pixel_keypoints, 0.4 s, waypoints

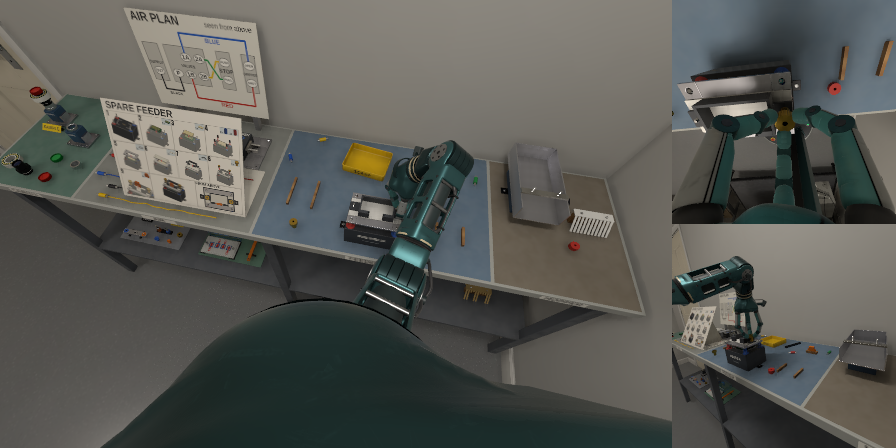R 173 -43 820, 0 52 85, 66 64 -39, 19, tips 0 -18 151, 17 10 152, -14 8 151. Base. Camera 1688, 0 -52 -86

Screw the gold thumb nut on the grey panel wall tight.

R573431498565469497565480501t500504498i493496497m506497498 B500500500
